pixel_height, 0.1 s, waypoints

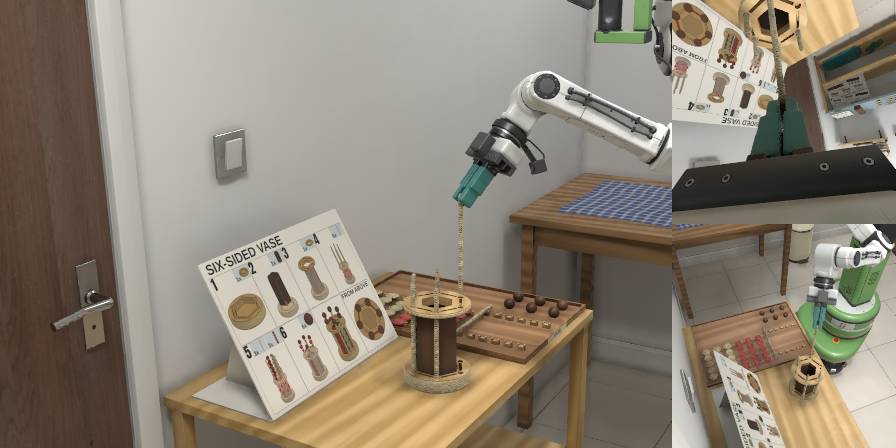R 218 427 1601, -60 74 -29, 43 0 -90, 8. Base. Camera 774, -1 28 96, 100 3 0

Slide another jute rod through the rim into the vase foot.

R464204333500500500498 B500500500
